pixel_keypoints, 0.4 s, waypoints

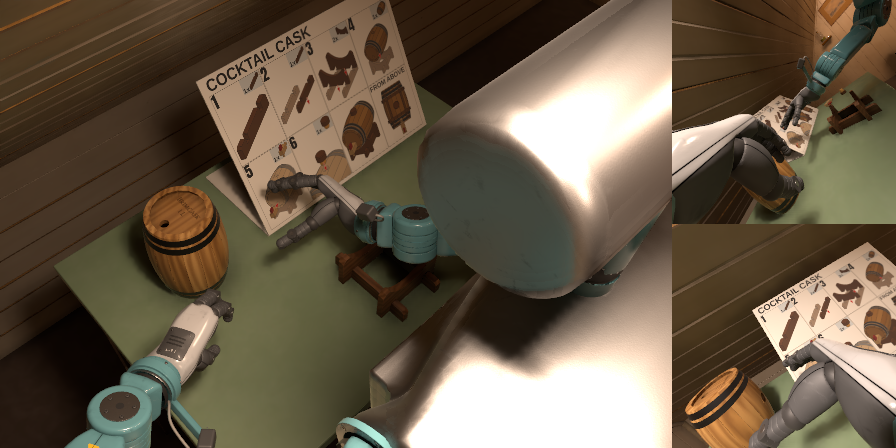R -88 -19 1022, -94 30 16, -15 -79 60, 96, tips 15 -12 123, 21 101 126, 4 106 126. L -163 151 896, 15 14 98, -25 96 -10, 33, tips 15 -23 125, 21 -71 125, 4 -71 126. Base. Camera 1705, 1 -60 -80

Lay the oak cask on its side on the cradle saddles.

R473473515t500500500i500504498m500500500 L350664500377686501387634500t500500500i500500500m500500500
